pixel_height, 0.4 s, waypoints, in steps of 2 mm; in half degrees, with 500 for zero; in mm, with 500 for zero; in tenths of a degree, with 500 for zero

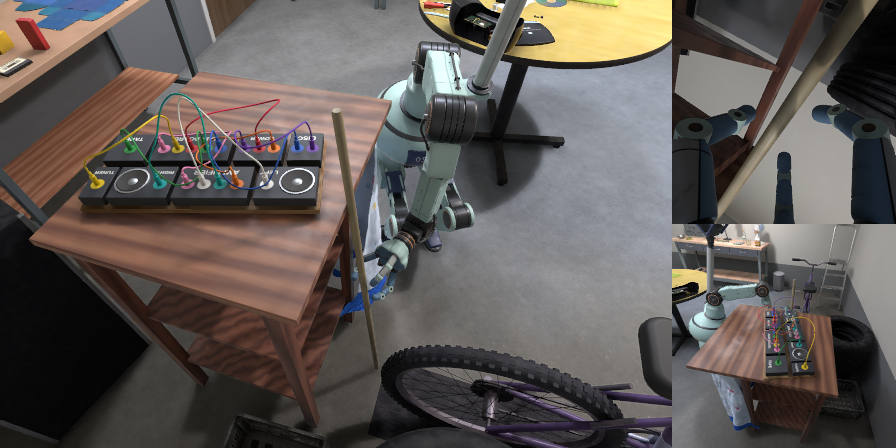R 42 909 536, -63 6 -77, 77 -6 -64, 69, tips 0 -43 146, 37 21 146, -37 22 146. Base. Camera 1478, -4 77 63, 100 5 0

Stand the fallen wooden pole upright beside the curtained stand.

R405262289501507504501t500500500i500500500m500500500
